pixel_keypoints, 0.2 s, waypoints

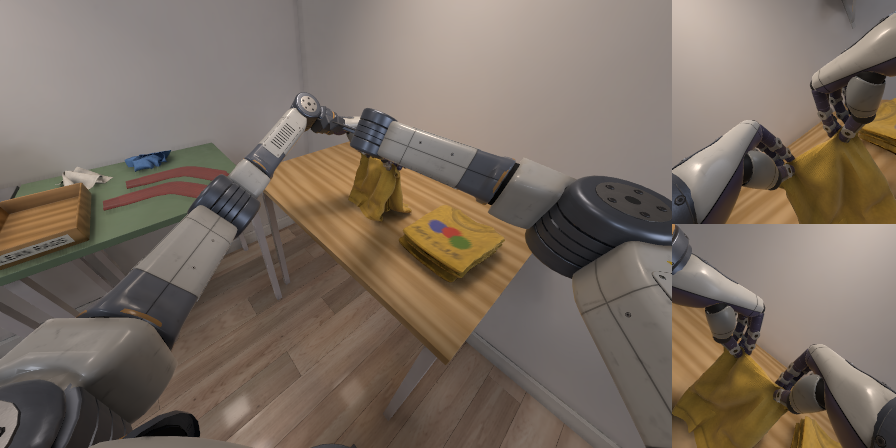R 149 -165 613, 17 44 88, 56 -78 27, 1, tips 15 39 125, 20 55 127, 4 55 126, -12 46 120, -28 49 109. L 101 -219 678, 49 62 61, -79 61 2, 0, tips 16 -39 125, 23 -53 126, 4 -52 126, -13 -47 122, -27 -49 109. Base. Head 17 40. Camera 453, 0 -76 -65

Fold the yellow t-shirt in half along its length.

R549356481547412486549407482t502524490i500483494m501493496r501500500l500501500 L510335483525394484530388484t502477490i496514495m501507497r500499499l500500500 B500500500 E499500
